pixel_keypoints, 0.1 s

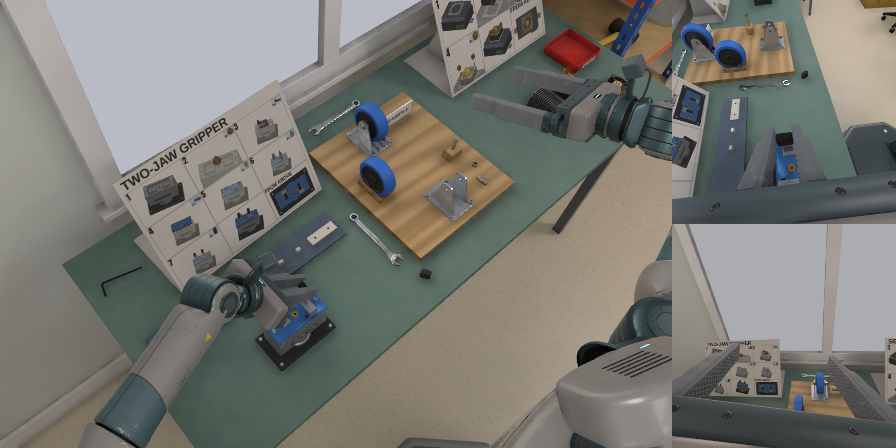R 270 -222 973, -76 -35 54, 64 -46 61, 128. L -61 119 1134, 51 1 86, 67 62 -40, 24. Base. Camera 1212, 4 -53 -85

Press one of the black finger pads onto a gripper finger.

R734323500 L428600500471598503464587495 B500500500
